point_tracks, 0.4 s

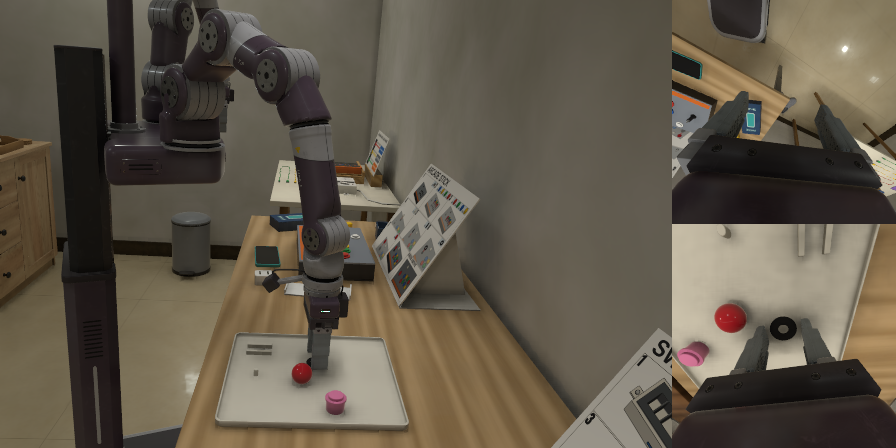R -33 232 964, -7 95 29, -17 -30 94, 47. L -368 -305 1679, -7 96 28, -41 -29 87, 94. Base. Camera 1380, 7 -96 -28
0: (320.7, 291.2, 0.929)
1: (319.0, 363.0, 0.932)
2: (314.0, 343.4, 0.995)
10: (217.3, 85.5, 1.644)
11: (212.9, 122.8, 1.728)
12: (220.9, 127.6, 1.629)
base: (0.000, 0.000, 0.000)

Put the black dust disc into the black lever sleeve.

0: (320.4, 295.1, 0.931)
1: (318.8, 366.8, 0.934)
2: (313.8, 347.1, 0.997)
10: (217.4, 85.5, 1.645)
11: (213.0, 122.9, 1.728)
12: (221.0, 127.6, 1.629)
